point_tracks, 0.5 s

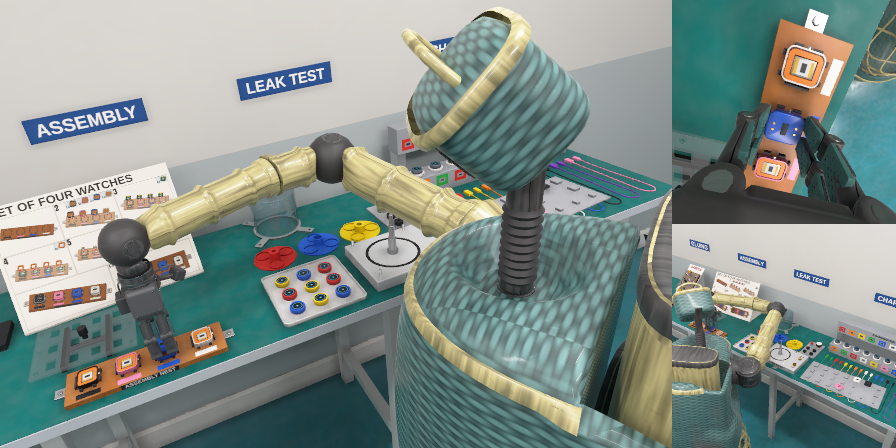R -353 233 964, 11 87 48, 40 41 -82, 45. Base. Camera 1459, -11 -87 -49
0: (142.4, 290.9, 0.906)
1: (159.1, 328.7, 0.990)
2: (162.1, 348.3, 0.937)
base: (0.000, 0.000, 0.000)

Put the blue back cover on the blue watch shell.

0: (142.8, 294.2, 0.908)
1: (159.5, 332.3, 0.991)
2: (162.4, 350.9, 0.940)
